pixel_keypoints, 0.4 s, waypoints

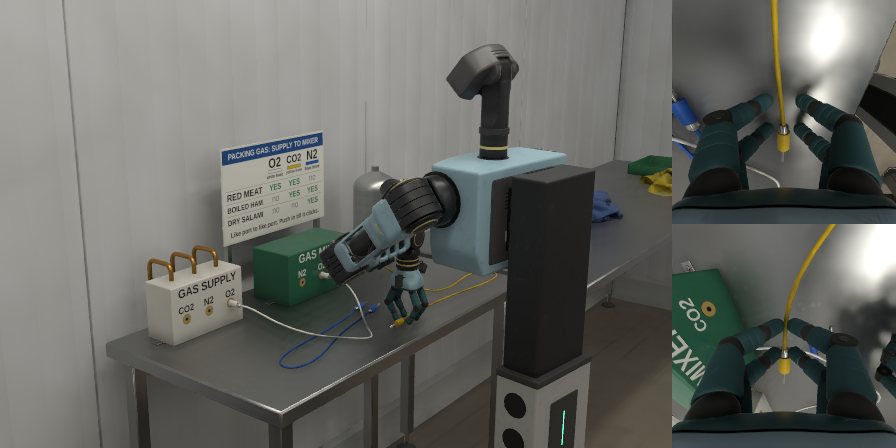R 103 114 2384, -24 88 40, 63 46 -63, 2, tips 18 -7 129, 19 11 129, -19 12 131, -19 -11 130. L 187 243 2246, 1 97 26, 80 15 -58, 22, tips 18 19 131, 19 -19 131, -19 -19 131, -19 19 131. Base. Camera 829, -1 -97 -26

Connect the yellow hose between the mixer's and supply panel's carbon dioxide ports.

R547503500534557499537560501t500508496i500487494m500483492r500516492 L570574501574641502564637499t500493500i500505500m500505500r500495500 B500500500
